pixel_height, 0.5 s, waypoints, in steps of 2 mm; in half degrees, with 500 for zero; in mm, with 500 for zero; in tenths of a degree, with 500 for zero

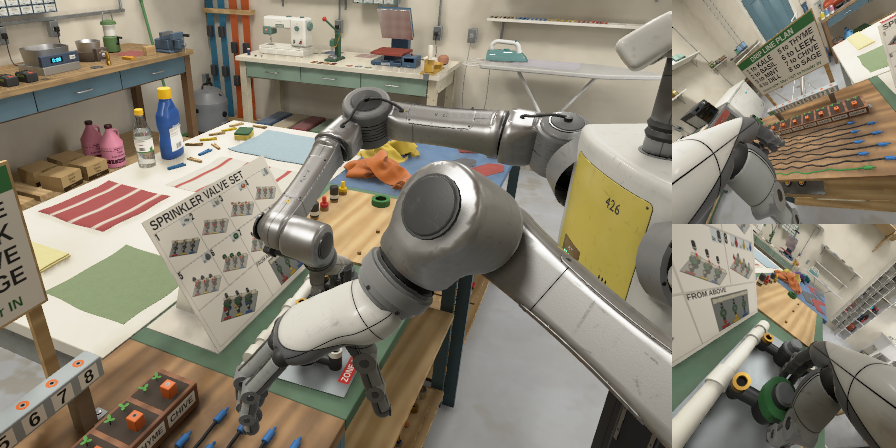R -12 663 930, 1 100 -1, 44 1 90, 64, tips 12 11 134, 26 90 136, 7 91 136, -11 44 71. L -14 389 381, 0 100 0, 100 0 4, 104, tips 9 10 133, 25 -112 135, 7 -113 135, -11 -113 131. Base. Camera 1567, 0 46 89, 100 -1 0

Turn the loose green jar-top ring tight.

R327300452501384502499t500500500i500500500m500500500r500499499 L318399589500500500500
